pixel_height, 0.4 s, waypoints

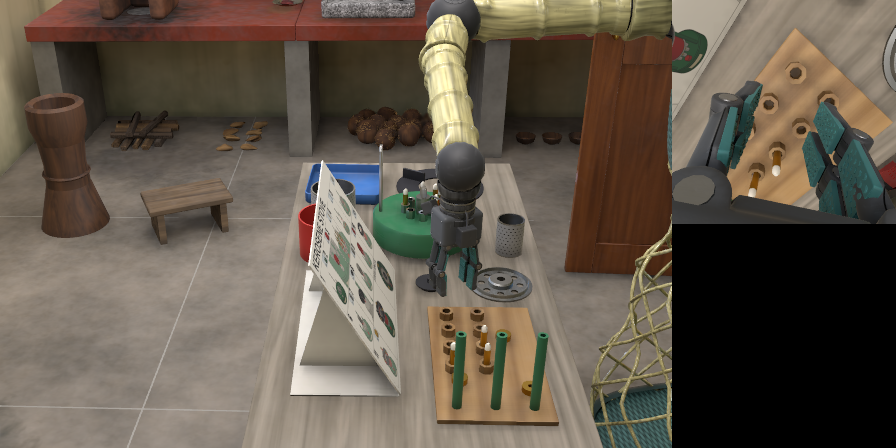R 205 825 1336, 0 100 0, 94 0 35, 50. Camera 943, -1 47 88, 100 2 0

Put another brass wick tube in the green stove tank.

R480304103499500500500
